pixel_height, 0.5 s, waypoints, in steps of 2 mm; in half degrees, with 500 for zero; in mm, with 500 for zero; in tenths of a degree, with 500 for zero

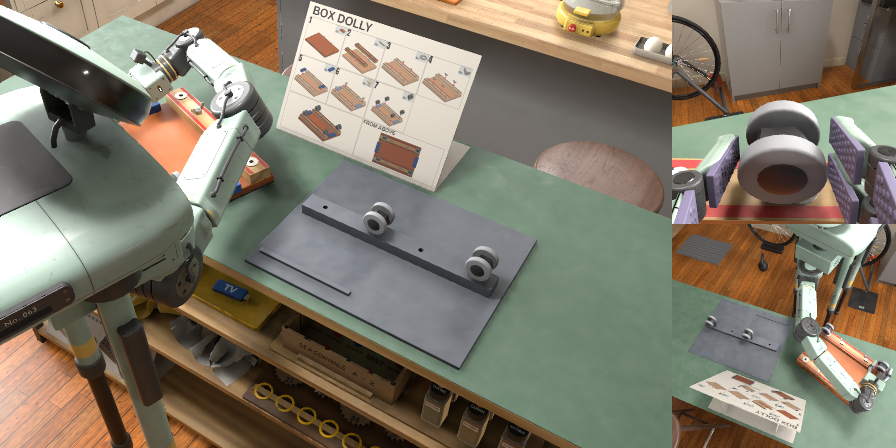R -489 929 1311, -75 35 -56, -60 -3 80, 60. Base. Camera 1894, 2 69 72, 100 -2 0

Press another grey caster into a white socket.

R120093499513499482500 B500500500
